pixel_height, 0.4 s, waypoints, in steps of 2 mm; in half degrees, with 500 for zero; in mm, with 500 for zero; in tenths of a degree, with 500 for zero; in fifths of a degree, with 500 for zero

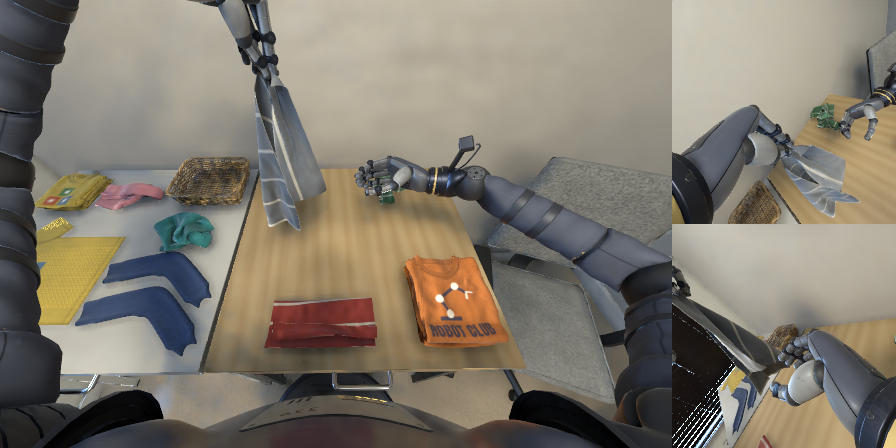R 67 360 397, -91 21 -35, -36 0 93, 36, tips 15 21 124, 21 73 125, 4 72 125, -13 73 122, -27 75 109. L -106 137 414, 21 97 8, -48 17 -86, 0, tips 13 -43 125, 22 -50 126, 4 -51 126, -13 -47 122, -28 -49 110. Base. Head 0 52. Camera 1410, 0 79 61, 100 0 0

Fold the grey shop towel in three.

R365182525500500500501t500500500i500500500r500500500 L267067637501499500500t504478491i498513495m501507497r500499500l500500500 B501500500 E499500
